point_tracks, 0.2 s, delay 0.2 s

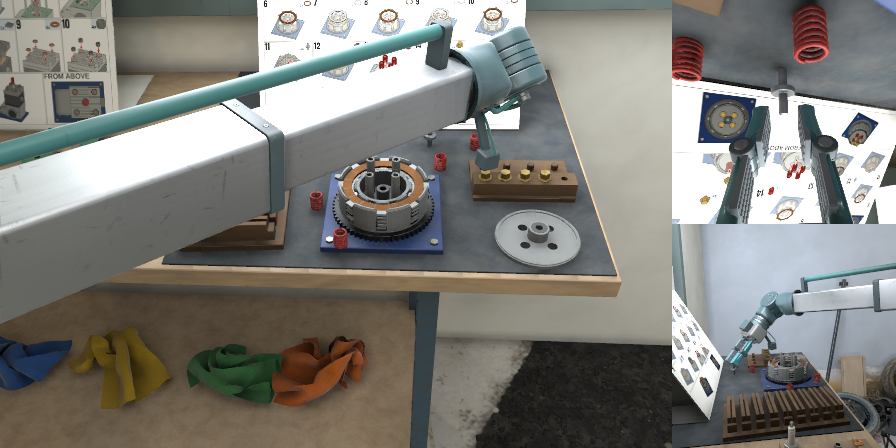R 145 -160 968, -26 12 96, -91 31 -28, 23. Base. Camera 581, -5 -75 -66
0: (466.1, 93.3, 0.853)
1: (442.6, 114.3, 0.974)
2: (418.0, 121.9, 0.962)
base: (0.000, 0.000, 0.000)

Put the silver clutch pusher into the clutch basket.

0: (466.1, 93.7, 0.853)
1: (436.4, 116.6, 0.971)
2: (424.4, 120.3, 0.965)
